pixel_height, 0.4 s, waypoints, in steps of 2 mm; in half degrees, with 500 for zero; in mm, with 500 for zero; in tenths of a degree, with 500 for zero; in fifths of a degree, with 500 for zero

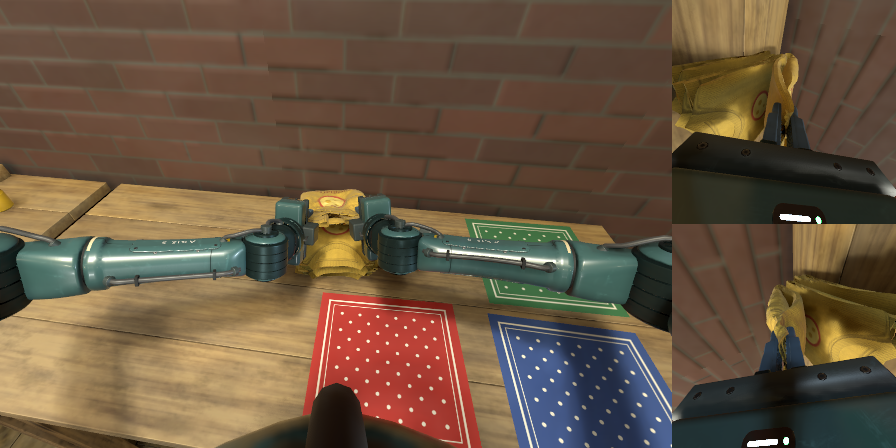R 53 412 490, -19 42 89, 10 91 -41, 7. L -60 409 475, 19 42 89, 8 -91 42, 9. Base. Head 0 42. Camera 1361, 0 67 74, 100 0 0

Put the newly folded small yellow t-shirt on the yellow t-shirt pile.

R360225464505500501497 L306229466504500498499 B500500500 E500501
